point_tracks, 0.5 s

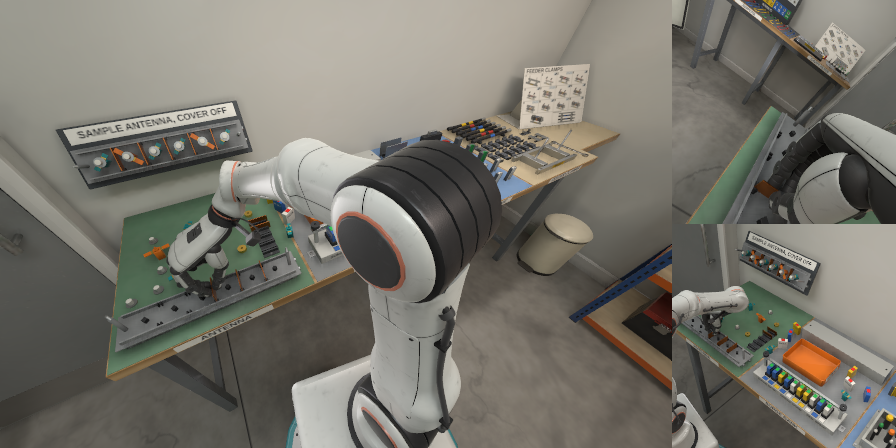R -314 155 623, -5 73 68, -88 29 -37, 0, tips 22 57 176, 34 77 178, 9 77 177, -14 60 80, -31 59 72. Base. Camera 611, 0 -70 -71
0: (194.0, 253.6, 0.541)
1: (214.5, 283.0, 0.626)
2: (206.0, 286.0, 0.619)
3: (0.022, 0.057, 0.176)
4: (0.034, 0.077, 0.178)
5: (0.009, 0.077, 0.177)
6: (-0.014, 0.060, 0.080)
7: (-0.031, 0.059, 0.072)
base: (0.000, 0.000, 0.000)

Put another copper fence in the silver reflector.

0: (196.0, 258.2, 0.541)
1: (215.5, 285.2, 0.630)
2: (207.0, 288.2, 0.622)
3: (0.023, 0.063, 0.174)
4: (0.033, 0.074, 0.177)
5: (0.009, 0.073, 0.176)
7: (-0.030, 0.059, 0.072)
